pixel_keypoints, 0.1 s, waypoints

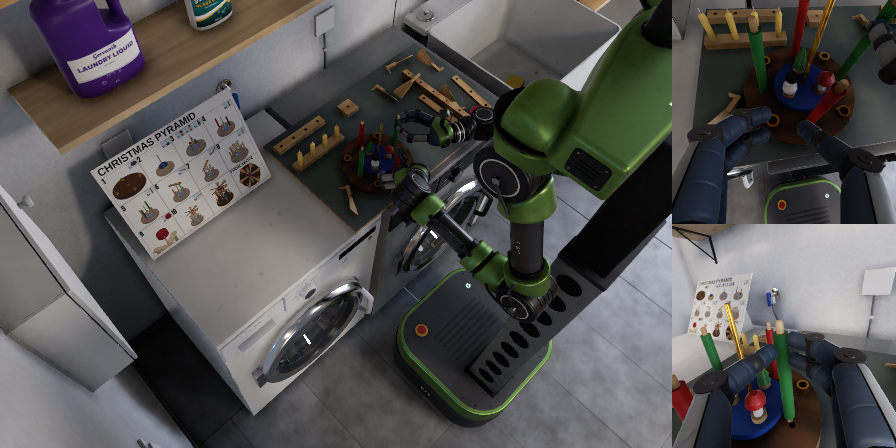R 187 -291 1566, -95 -26 14, 30 -82 49, 8, tips 0 -15 144, 12 11 146, -12 11 146. L 154 -141 1510, -37 -16 91, 86 -43 27, 26, tips 0 22 145, 12 -21 147, -12 -21 146. Base. Camera 2198, 1 -51 -86

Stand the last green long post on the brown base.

R605363502563351504564345501t500513495i500487494m500488495 L575429500560419499548427501t500500500i500501500m500501500 B500500500
